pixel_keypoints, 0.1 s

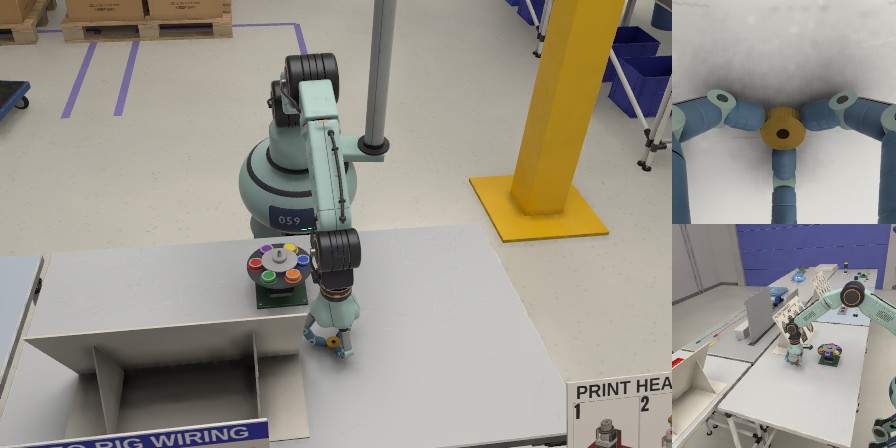R -4 245 1302, -2 79 61, 100 8 -6, 27, tips 0 -23 132, 19 10 133, -18 10 132. Base. Camera 990, 2 -79 -61

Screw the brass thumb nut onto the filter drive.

R498616500489679500505681500t500504498i492496495m506496496 B500500500
